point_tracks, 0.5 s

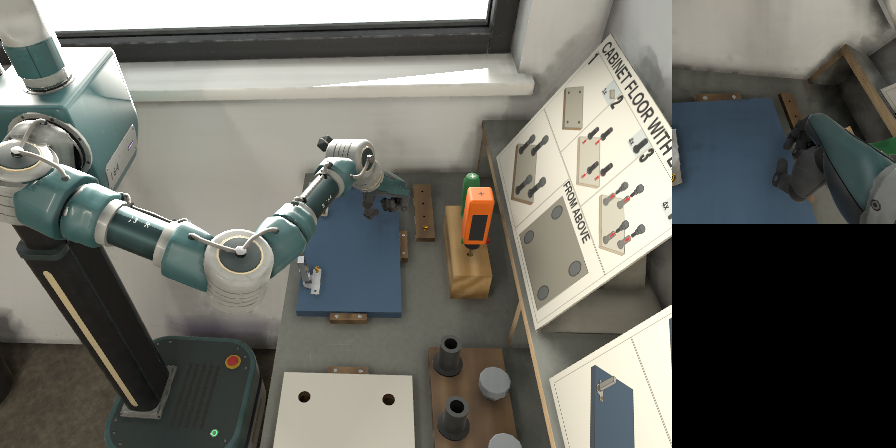R 98 -21 1165, -1 76 65, 79 -39 47, 6, tips 17 32 106, 18 62 108, 6 43 74, -10 40 66, -22 39 59. Base. Camera 851, -6 -71 -70
0: (384.2, 167.5, 1.086)
1: (375.9, 215.6, 1.159)
2: (385.0, 211.0, 1.171)
3: (0.017, 0.032, 0.106)
4: (0.018, 0.062, 0.108)
5: (0.006, 0.043, 0.074)
6: (-0.010, 0.040, 0.066)
7: (-0.022, 0.039, 0.059)
base: (0.000, 0.000, 0.000)

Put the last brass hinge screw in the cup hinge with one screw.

0: (423.8, 175.2, 1.073)
1: (418.1, 224.0, 1.145)
2: (428.2, 219.8, 1.152)
3: (0.017, 0.031, 0.106)
4: (0.018, 0.062, 0.107)
6: (-0.010, 0.040, 0.065)
7: (-0.021, 0.039, 0.059)
